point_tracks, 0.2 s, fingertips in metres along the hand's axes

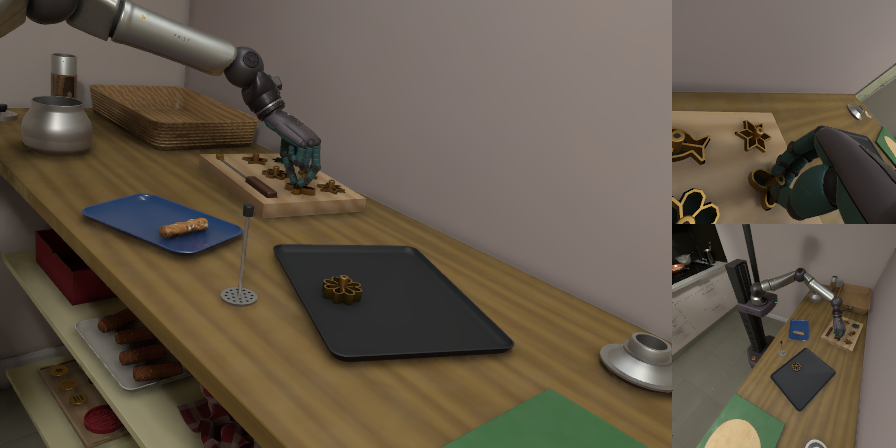R -72 -89 1251, -5 94 32, 97 13 -22, 4, tips 15 36 124, 24 57 125, 6 53 125, -10 43 56, -22 42 51. Base. Camera 412, 15 -93 -34
0: (300.9, 117.0, 1.212)
1: (292.9, 177.2, 1.254)
2: (304.4, 178.6, 1.249)
3 thumb: (0.015, 0.036, 0.124)
4 index: (0.024, 0.057, 0.125)
5 middle: (0.006, 0.053, 0.125)
6 ring: (-0.010, 0.043, 0.056)
7 little: (-0.022, 0.042, 0.051)
base: (0.000, 0.000, 0.000)

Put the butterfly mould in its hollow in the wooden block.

0: (300.5, 119.2, 1.213)
1: (293.5, 179.3, 1.254)
2: (303.2, 180.5, 1.250)
3 thumb: (0.016, 0.047, 0.120)
4 index: (0.022, 0.050, 0.123)
5 middle: (0.006, 0.049, 0.124)
6 ring: (-0.011, 0.043, 0.055)
